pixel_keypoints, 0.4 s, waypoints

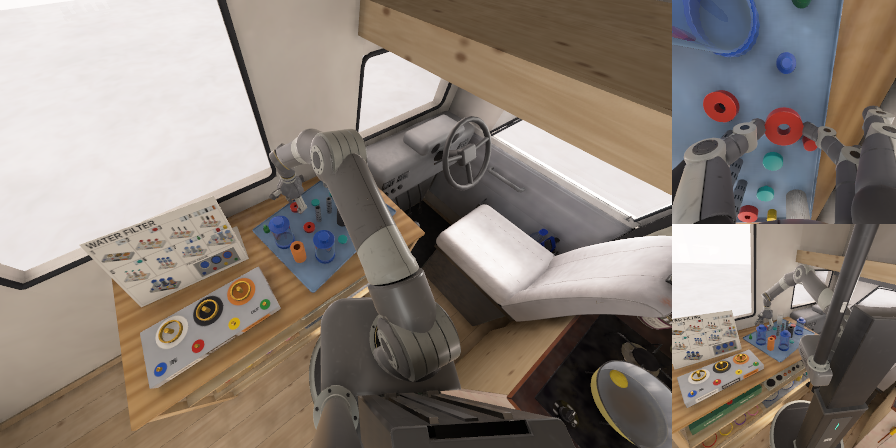R -190 -87 1046, 0 55 84, -67 -62 40, 47, tips 0 -36 176, 30 108 170, 0 33 178, -30 108 170. Base. Camera 898, 0 -55 -84

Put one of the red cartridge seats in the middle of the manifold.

R453434456460466463454457458t500514496i500491505m500478494r500491505 B500500500
